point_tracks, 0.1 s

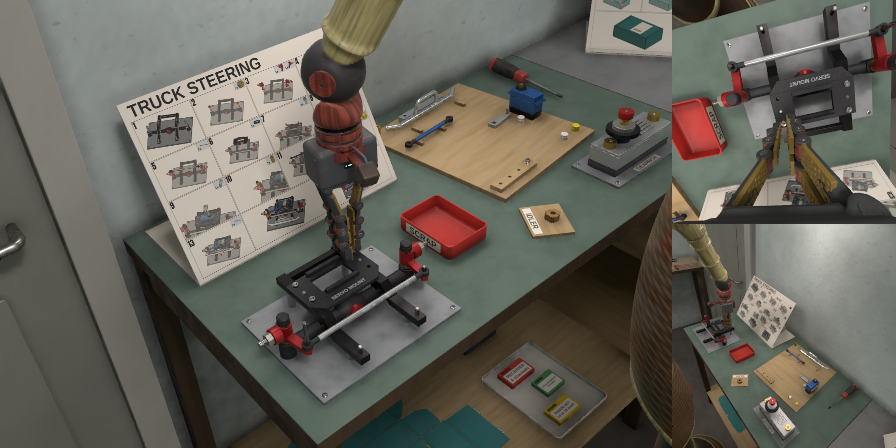R 18 26 1055, 8 79 61, -88 34 -34, 8. Base. Camera 1621, -7 -79 -61
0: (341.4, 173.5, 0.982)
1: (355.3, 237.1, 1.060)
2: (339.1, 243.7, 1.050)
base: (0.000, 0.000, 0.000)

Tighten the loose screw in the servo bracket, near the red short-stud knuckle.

0: (342.1, 173.0, 0.983)
1: (358.6, 237.9, 1.058)
2: (337.1, 242.2, 1.053)
